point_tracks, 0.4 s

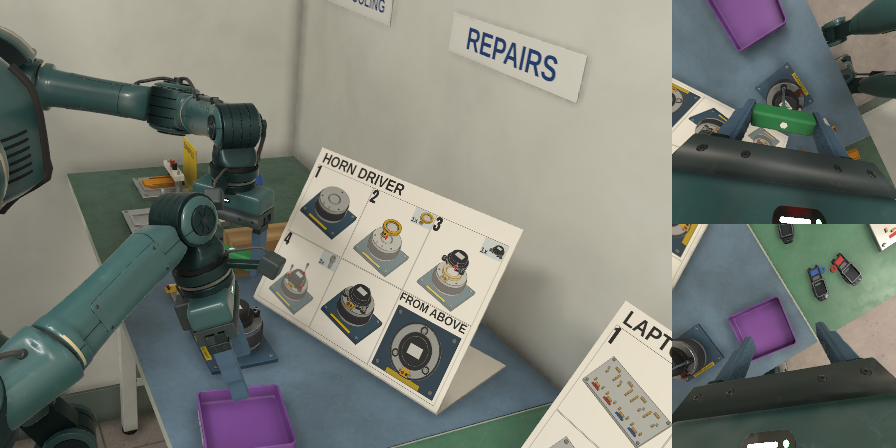R -120 179 923, 25 88 39, 10 38 -92, 85. L -157 53 1105, -9 90 42, -91 -25 34, 75. Base. Camera 707, 9 -90 -42
0: (207.7, 284.4, 0.876)
1: (239.7, 343.9, 0.972)
2: (237.6, 391.0, 0.875)
10: (232.5, 184.4, 1.054)
11: (202.9, 250.4, 1.121)
12: (258.0, 267.2, 1.089)
base: (0.000, 0.000, 0.000)

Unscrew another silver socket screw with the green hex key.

0: (207.6, 284.5, 0.876)
1: (239.6, 344.0, 0.972)
2: (237.5, 391.1, 0.875)
10: (233.4, 184.2, 1.055)
11: (226.4, 245.7, 1.142)
12: (235.2, 272.4, 1.068)
